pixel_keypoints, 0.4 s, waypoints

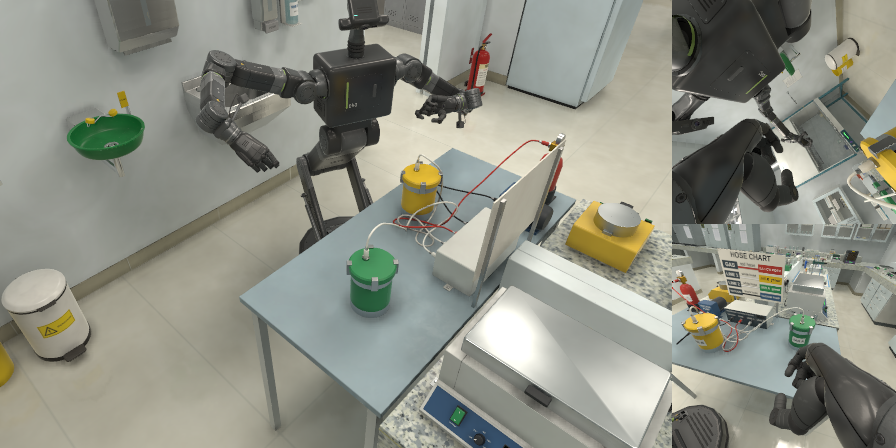R -200 -187 1485, 38 42 83, 69 47 -55, 15, tips 18 26 107, 17 68 108, 6 44 75, -10 40 66, -21 39 59. L 325 -373 1732, -47 60 -65, 88 32 -35, 15, tips 17 -26 106, 17 -68 107, 6 -43 74, -10 -40 66, -21 -39 60. Base. Camera 1126, 0 -76 -64

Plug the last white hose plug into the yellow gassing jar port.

R414376500430404502439413499t500500500i500500500m500500500r500500500l501500500 L600319501596343499583339502t500499500i500500500m500499499r500500499l500500500 B500500500
